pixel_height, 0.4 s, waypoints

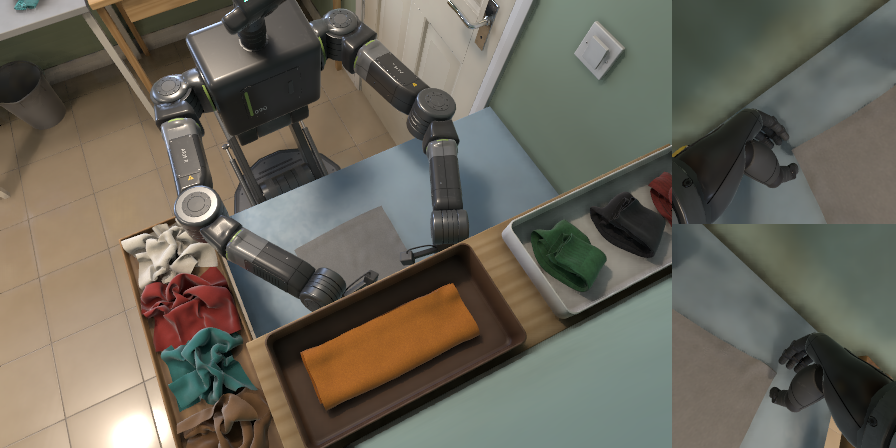R -14 993 151, -14 97 20, 44 24 -87, 39, tips 15 20 124, 21 74 125, 4 74 125, -12 74 122, -28 76 109. L 206 991 264, -16 97 18, -43 -24 87, 39, tips 15 -20 124, 21 -74 125, 4 -74 125, -13 -74 122, -28 -77 110. Base. Camera 1043, -3 92 40, 100 3 0

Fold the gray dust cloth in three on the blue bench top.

R332321080491500492501t500499500i500501500m500501500r500501500l500501500 L430270082492500493501t500501500i500499500m500499500r500499500l500499500 B500500500
